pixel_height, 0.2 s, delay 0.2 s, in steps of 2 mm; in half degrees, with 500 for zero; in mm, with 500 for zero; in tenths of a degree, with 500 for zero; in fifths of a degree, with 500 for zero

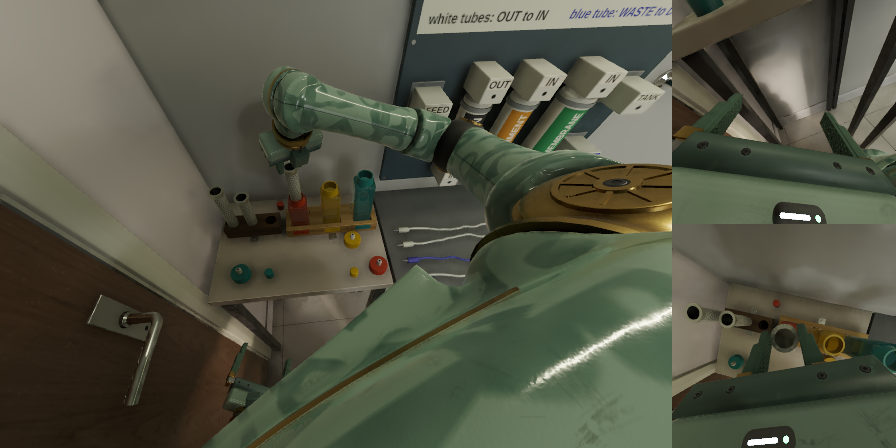R -106 374 438, -22 90 37, 86 0 51, 37. L -177 702 92, 5 39 92, 86 46 -24, 110. Base. Head -39 54. Camera 1428, 0 81 59, 100 0 0

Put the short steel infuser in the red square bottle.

R289166524500500500491 L265356363 B500500500
